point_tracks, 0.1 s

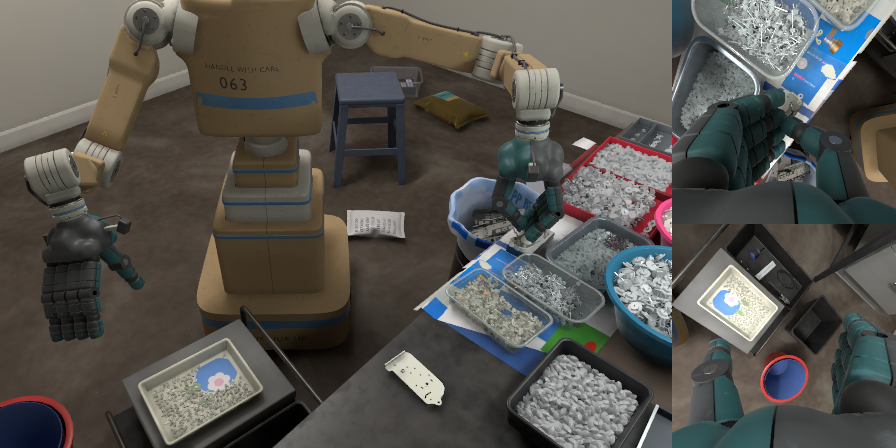R -447 151 1030, 23 92 31, -24 36 -90, 156, tips 0 -96 181, 43 93 184, 14 93 184, -14 93 184, -43 93 184. L 385 -7 1069, 10 89 45, -96 -3 27, 0, tips 0 9 177, 43 -9 182, 14 -9 182, -14 -9 182, -43 -9 182. Camera 1457, 0 -78 -63
0: (82.7, 244.5, 0.992)
1: (132.3, 279.6, 1.109)
2: (75.2, 324.6, 0.950)
3: (0.000, -0.096, 0.181)
4: (0.043, 0.093, 0.184)
5: (0.014, 0.093, 0.184)
6: (-0.014, 0.093, 0.184)
7: (-0.043, 0.093, 0.184)
10: (528.6, 164.1, 1.015)
11: (519.6, 219.5, 1.071)
12: (530.0, 219.8, 1.066)
13: (0.000, 0.009, 0.177)
14: (0.043, -0.009, 0.182)
15: (0.014, -0.009, 0.182)
16: (-0.014, -0.009, 0.182)
17: (-0.043, -0.009, 0.182)

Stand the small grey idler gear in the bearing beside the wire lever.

0: (82.6, 244.4, 0.992)
1: (132.2, 279.5, 1.109)
2: (75.1, 324.5, 0.950)
10: (528.2, 164.4, 1.016)
11: (519.1, 219.8, 1.072)
12: (529.7, 220.1, 1.067)
13: (0.000, 0.008, 0.177)
14: (0.043, -0.008, 0.182)
15: (0.014, -0.008, 0.182)
16: (-0.014, -0.008, 0.182)
17: (-0.043, -0.008, 0.182)
